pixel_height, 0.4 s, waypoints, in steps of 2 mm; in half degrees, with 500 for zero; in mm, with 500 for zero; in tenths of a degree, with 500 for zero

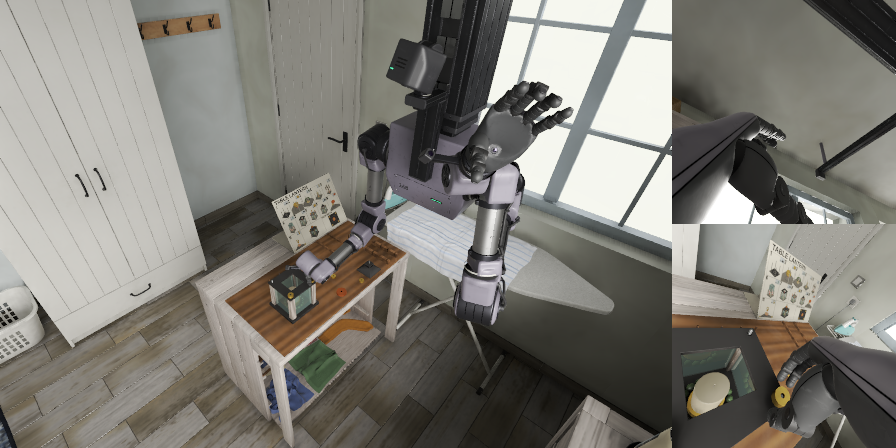R -104 1147 1115, 0 100 0, 12 0 99, 36, tips 14 21 124, 23 72 125, 5 72 125, -11 40 66, -27 37 59. L 213 195 442, -27 -25 -93, -38 92 -14, 96, tips 15 12 123, 26 -105 124, 5 -106 125, -16 -106 122, -40 -102 103. Base. Camera 1322, 0 61 79, 100 0 0

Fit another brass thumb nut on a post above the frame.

R310270106500500500501t500499500i500500500m500501500r500500500l500500500 B500500500
